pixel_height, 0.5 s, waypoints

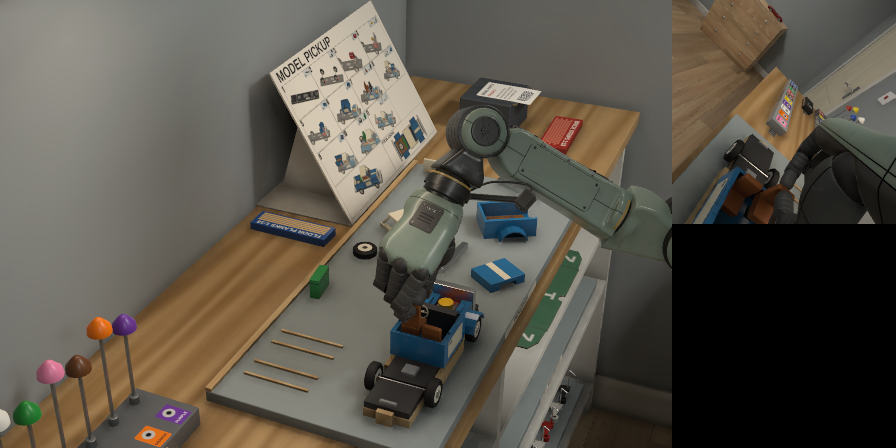R 84 827 1195, -21 98 3, -51 -8 -86, 0, tips 23 43 128, 25 65 131, 8 54 76, -13 51 67. Camera 937, -1 50 87, 100 2 0

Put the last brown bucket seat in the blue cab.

R405319098t501505498i501494497m500499501r500500500
